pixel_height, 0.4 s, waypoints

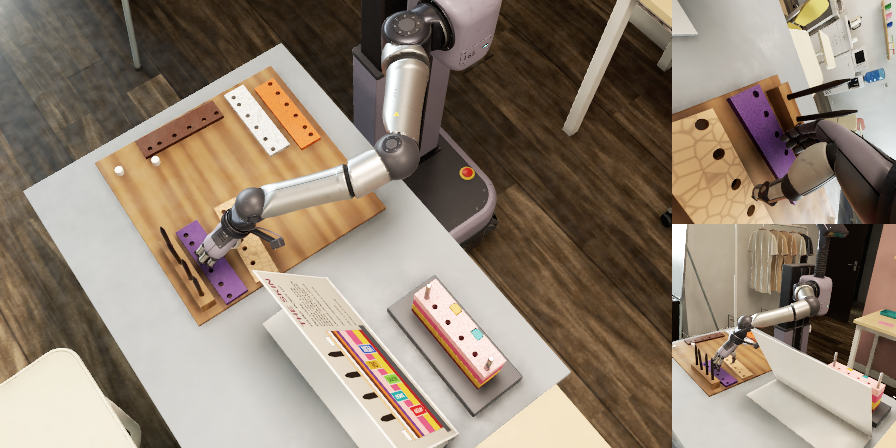R -275 1531 697, -7 95 29, -80 12 -59, 64, tips 13 1 104, 18 77 105, 3 77 105, -10 78 102. Base. Camera 1576, -2 90 45, 100 2 0

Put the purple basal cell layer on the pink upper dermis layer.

R223255033508500502499t500500500i500499499m500500500r500500500 B500500500
